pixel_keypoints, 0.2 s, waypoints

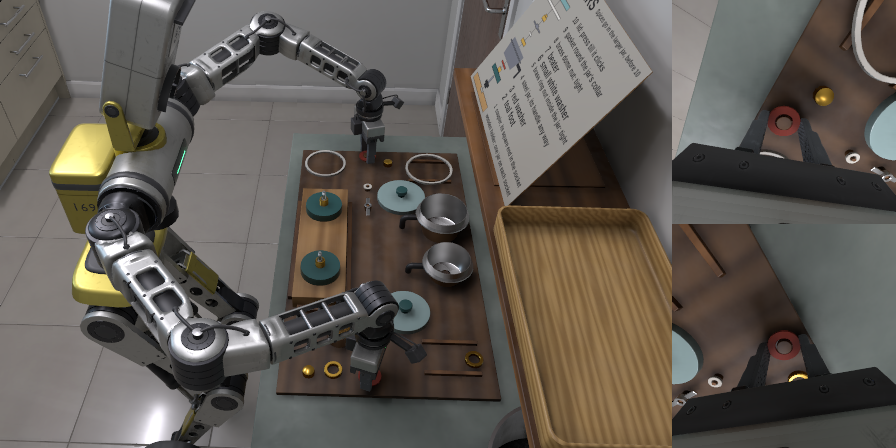R 64 280 1142, 0 71 70, -33 66 -67, 41. L 84 -188 1621, 0 71 70, 28 67 -69, 41. Base. Camera 1880, 1 -71 -70

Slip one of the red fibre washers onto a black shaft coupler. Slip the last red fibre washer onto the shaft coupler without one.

R536665500537704497529738503 L532337500533402502528385498 B500500500
